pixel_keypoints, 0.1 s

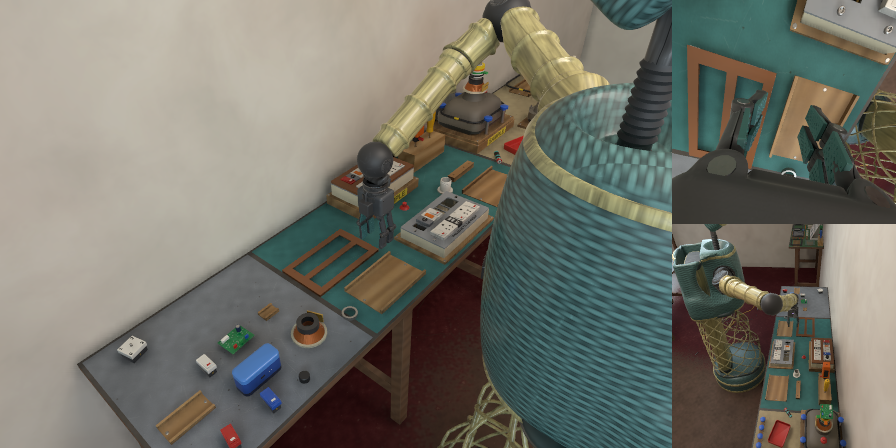R 108 27 1322, 7 78 62, 73 39 -56, 53. Camera 933, -6 -79 -61

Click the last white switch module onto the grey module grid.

R522472479514519480535536479
